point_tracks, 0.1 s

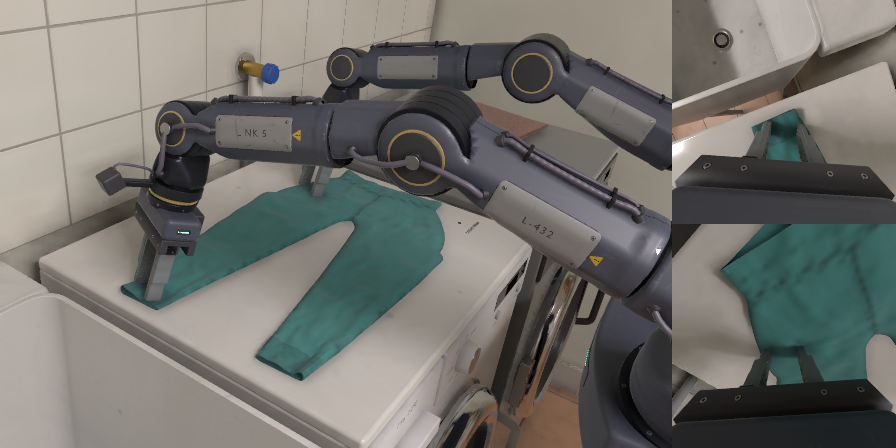R -46 -72 1183, -32 88 34, 49 46 -74, 38. L -253 79 865, -33 89 32, -52 -46 72, 36. Base. Camera 525, 10 -87 -48
0: (331.0, 123.3, 1.142)
1: (303.2, 177.6, 1.204)
2: (317.6, 190.6, 1.161)
10: (170.2, 202.0, 0.827)
11: (141.6, 271.1, 0.885)
12: (154.2, 292.7, 0.845)
base: (0.000, 0.000, 0.000)

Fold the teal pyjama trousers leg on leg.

0: (330.5, 125.4, 1.143)
1: (304.3, 180.8, 1.202)
2: (316.6, 191.9, 1.165)
10: (170.3, 205.2, 0.828)
11: (142.8, 275.6, 0.883)
12: (153.6, 294.1, 0.848)
